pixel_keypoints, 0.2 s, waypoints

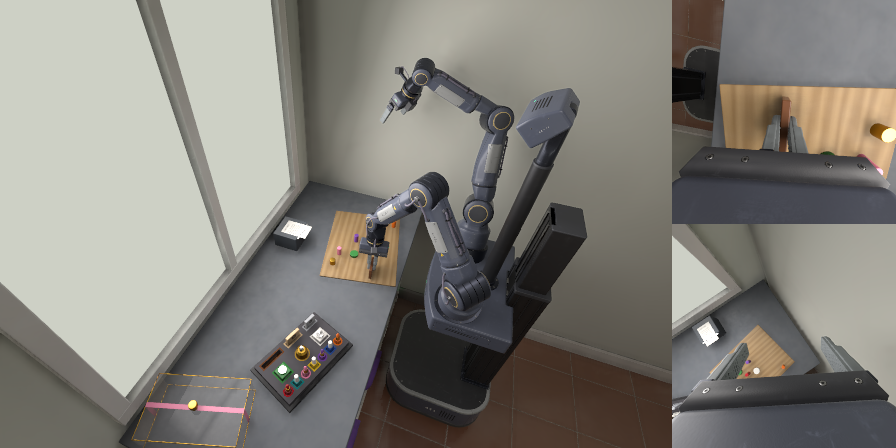R 226 -425 1385, -30 38 87, 77 -44 46, 105. L 145 170 1437, -4 83 56, -97 -16 17, 10. Base. Camera 1169, 0 -72 -70

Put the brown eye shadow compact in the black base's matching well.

R571305500 L538519483532555483536556484 B500500500
